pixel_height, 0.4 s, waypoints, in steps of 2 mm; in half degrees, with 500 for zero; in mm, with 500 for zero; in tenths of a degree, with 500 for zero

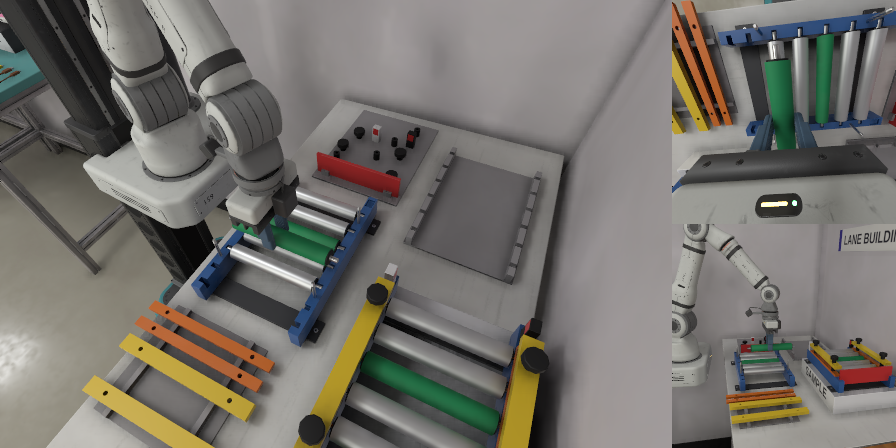R -113 486 377, 1 100 0, 46 -1 89, 29. Base. Camera 1501, -2 78 63, 100 3 0

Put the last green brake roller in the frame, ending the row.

R247266482499501501472 B500500500
